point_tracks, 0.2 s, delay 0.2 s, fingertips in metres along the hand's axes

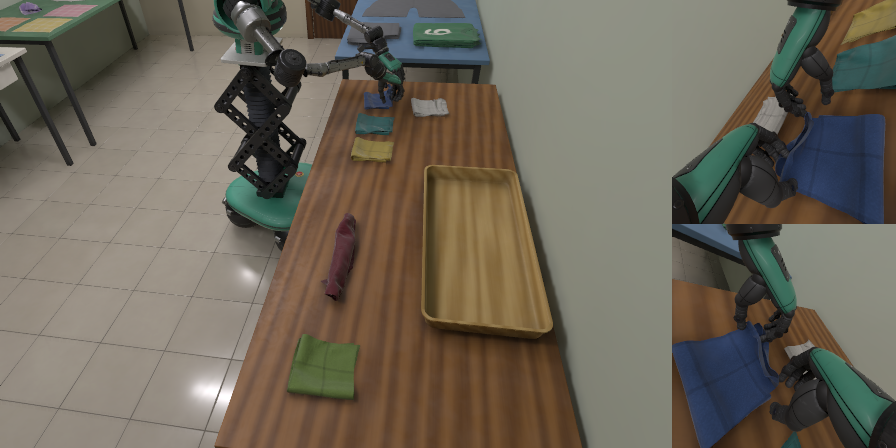R 217 -516 1862, 7 74 67, 86 -38 33, 30, tips 15 24 124, 21 70 125, 4 69 125, -12 70 122, -28 72 109. L 233 -592 1951, 6 76 64, -71 -42 57, 30, tips 14 -24 124, 21 -69 125, 4 -70 125, -12 -70 122, -28 -72 110. Base. Camera 1680, -3 -75 -66
0: (388.0, 69.3, 1.781)
1: (382.8, 99.3, 1.853)
2: (392.8, 95.7, 1.870)
3 thumb: (0.015, 0.024, 0.124)
4 index: (0.021, 0.070, 0.125)
5 middle: (0.004, 0.069, 0.125)
6 ring: (-0.012, 0.070, 0.122)
7 little: (-0.028, 0.072, 0.109)
10: (389.5, 57.7, 1.874)
11: (384.5, 84.1, 1.965)
12: (393.6, 87.0, 1.937)
13 thumb: (0.014, -0.024, 0.124)
14 index: (0.021, -0.069, 0.125)
15 middle: (0.004, -0.070, 0.125)
16 ring: (-0.012, -0.070, 0.122)
17 little: (-0.028, -0.072, 0.110)
base: (0.000, 0.000, 0.000)

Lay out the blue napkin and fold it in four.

0: (384.9, 63.0, 1.748)
1: (381.3, 93.5, 1.825)
2: (392.8, 88.7, 1.838)
3 thumb: (0.015, 0.022, 0.124)
4 index: (0.021, 0.072, 0.125)
5 middle: (0.004, 0.072, 0.125)
6 ring: (-0.012, 0.073, 0.122)
7 little: (-0.028, 0.075, 0.109)
10: (387.1, 48.0, 1.867)
11: (383.6, 75.9, 1.955)
12: (393.9, 77.7, 1.921)
13 thumb: (0.015, -0.022, 0.124)
14 index: (0.021, -0.072, 0.125)
15 middle: (0.004, -0.072, 0.125)
16 ring: (-0.012, -0.072, 0.122)
17 little: (-0.028, -0.074, 0.110)
